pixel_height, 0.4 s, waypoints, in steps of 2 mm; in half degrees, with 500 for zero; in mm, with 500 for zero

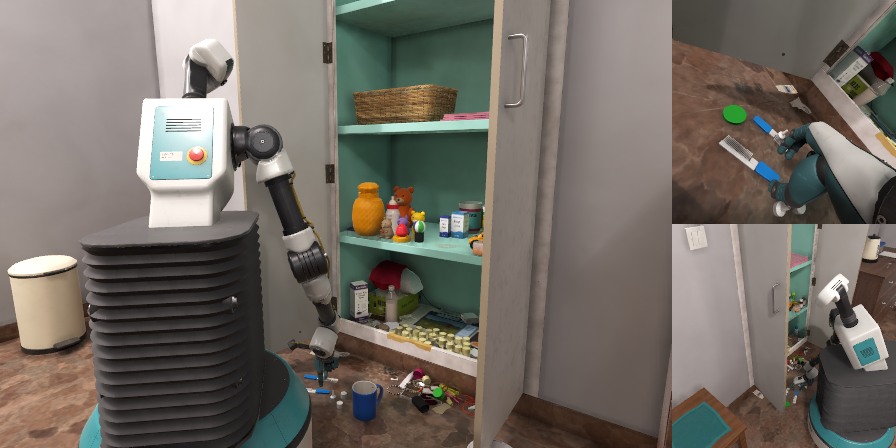R -63 802 1346, -4 100 5, 10 -4 99, 38, tips 15 20 124, 23 74 125, 6 74 125, -10 40 66, -21 39 59. Camera 860, 0 19 98, 100 2 0

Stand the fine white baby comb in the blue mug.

R323378024492533500501t500499500i500500500m500501500r500500500l500500500
